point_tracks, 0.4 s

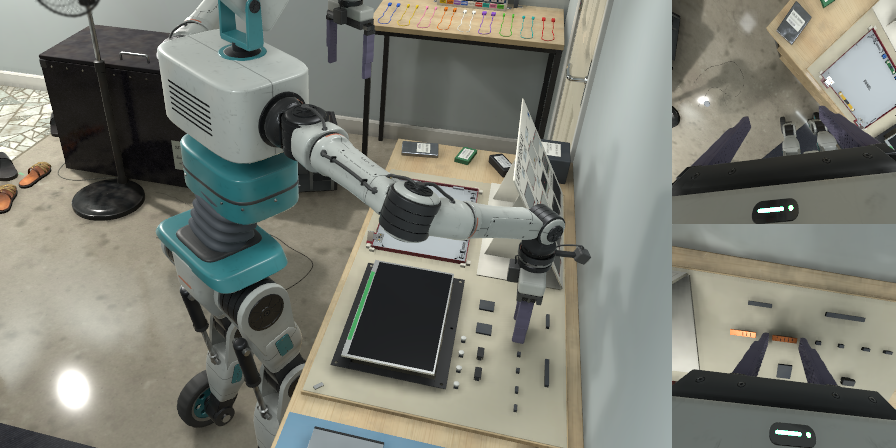R 381 211 1391, -1 82 58, -26 56 -79, 56. L 35 -424 1795, -1 82 58, 64 45 -62, 128. Base. Camera 1003, 1 -82 -58
0: (528.9, 280.6, 1.322)
1: (519.5, 312.7, 1.421)
2: (517.7, 337.7, 1.361)
10: (349.1, 20.1, 1.726)
11: (366.5, 73.1, 1.749)
12: (330.2, 56.4, 1.841)
base: (0.000, 0.000, 0.000)

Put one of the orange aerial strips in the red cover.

0: (529.7, 277.1, 1.317)
1: (520.1, 311.9, 1.410)
2: (518.7, 331.9, 1.362)
